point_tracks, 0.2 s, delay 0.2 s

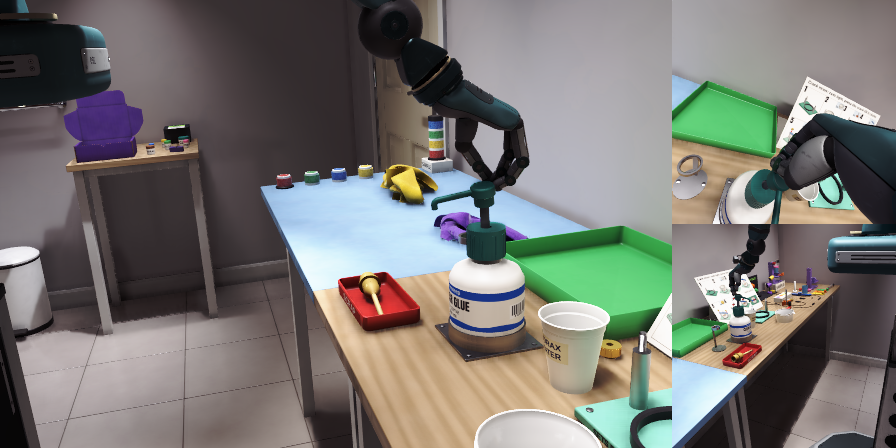R 201 -60 826, 12 88 46, 98 -2 -21, 0, tips 22 45 119, 18 53 123, 4 58 124. Base. Camera 414, -7 -96 -28
0: (487.9, 87.5, 0.771)
1: (480.4, 177.4, 0.828)
2: (496.1, 176.8, 0.824)
3: (0.022, 0.045, 0.119)
4: (0.018, 0.053, 0.123)
5: (0.004, 0.058, 0.124)
base: (0.000, 0.000, 0.000)

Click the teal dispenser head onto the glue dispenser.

0: (485.4, 80.5, 0.766)
1: (452.1, 172.2, 0.831)
2: (519.3, 170.2, 0.813)
3: (0.013, 0.001, 0.123)
4: (0.021, 0.085, 0.126)
5: (0.004, 0.085, 0.125)
